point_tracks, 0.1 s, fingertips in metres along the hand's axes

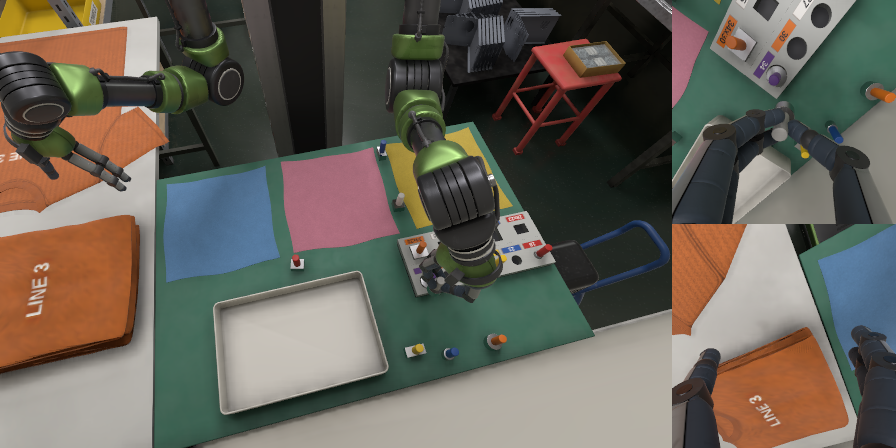R -504 -94 677, 0 46 89, 99 11 -5, 126, tips 0 -75 146, 12 74 147, -12 74 147. L 188 104 595, -4 43 90, 72 63 -27, 2, tips 0 11 144, 12 -8 145, -12 -9 146. Base. Camera 707, 0 -46 -89
0: (38.8, 134.8, 0.570)
1: (50.9, 172.7, 0.680)
2: (119.9, 179.8, 0.673)
3 thumb: (0.000, -0.075, 0.146)
4 index: (0.012, 0.074, 0.147)
5 middle: (-0.012, 0.074, 0.147)
10: (467.6, 259.2, 0.487)
11: (445.9, 286.1, 0.592)
12: (435.8, 277.6, 0.598)
13 thumb: (0.000, 0.011, 0.144)
14 index: (0.012, -0.008, 0.145)
15 middle: (-0.012, -0.009, 0.146)
base: (0.000, 0.000, 0.000)

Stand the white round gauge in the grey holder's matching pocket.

10: (493.6, 245.3, 0.497)
11: (466.7, 273.1, 0.603)
12: (457.0, 266.4, 0.608)
13 thumb: (0.000, -0.001, 0.139)
14 index: (0.012, 0.000, 0.142)
15 middle: (-0.012, 0.003, 0.141)
